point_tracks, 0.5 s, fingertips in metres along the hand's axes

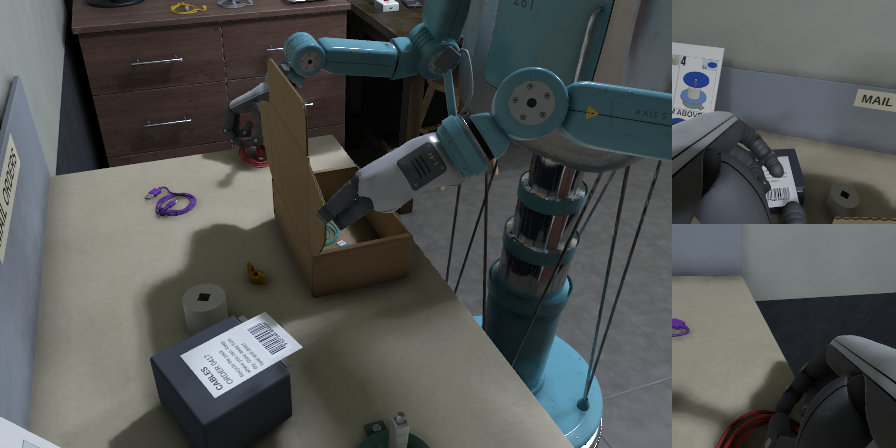R -187 -151 1199, -13 99 8, -92 -15 36, 0, tips 18 36 107, 19 51 108, 7 44 69. L 5 -19 666, -54 33 77, 64 -43 63, 16, tips 17 -25 107, 17 -69 108, 6 -43 74. Base. Camera 577, 1 -82 -57
0: (248.3, 87.3, 1.189)
1: (245.8, 148.3, 1.196)
2: (237.2, 147.2, 1.203)
3 thumb: (0.018, 0.036, 0.107)
4 index: (0.019, 0.051, 0.108)
5 middle: (0.007, 0.044, 0.069)
10: (408.6, 162.3, 0.573)
11: (349.7, 199.5, 0.677)
12: (329.0, 212.9, 0.654)
13 thumb: (0.017, -0.025, 0.107)
14 index: (0.017, -0.069, 0.108)
15 middle: (0.006, -0.043, 0.074)
base: (0.000, 0.000, 0.000)

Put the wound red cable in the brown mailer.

0: (245.0, 44.4, 1.141)
1: (242.4, 108.1, 1.147)
2: (233.4, 107.3, 1.155)
3 thumb: (0.019, 0.043, 0.103)
4 index: (0.020, 0.045, 0.105)
5 middle: (0.007, 0.044, 0.064)
10: (408.6, 162.2, 0.573)
11: (349.9, 199.4, 0.677)
12: (328.9, 213.0, 0.654)
13 thumb: (0.017, -0.024, 0.107)
15 middle: (0.007, -0.043, 0.074)
